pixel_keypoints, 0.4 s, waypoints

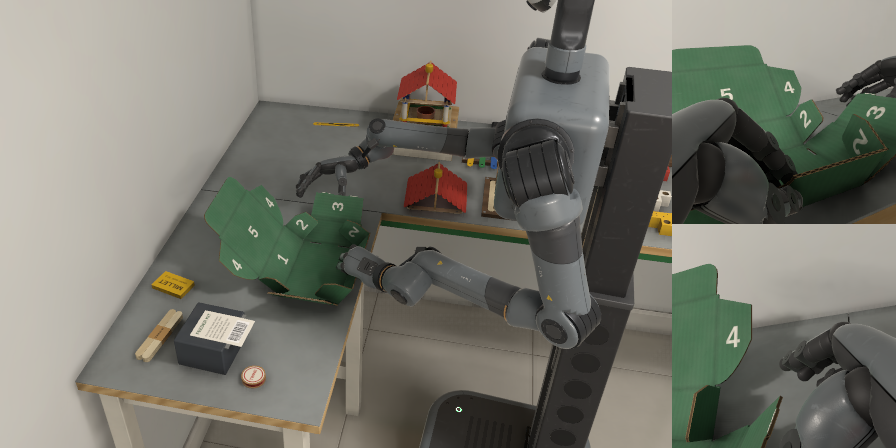R -41 -75 1892, -32 92 -25, -94 -28 18, 96, tips 17 -9 122, 29 102 125, 6 107 125, -18 107 121. L 51 92 1716, -11 15 98, 86 51 2, 0, tips 17 -40 123, 24 -53 124, 6 -54 124, -13 -54 120. Base. Camera 1152, -1 -80 -61

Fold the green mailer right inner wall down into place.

R490399501496463490455449496t501501500i500503499m500500500r500500500 L529551501526562501517554501t504472487i499517492m500511495r500503499 B500500500
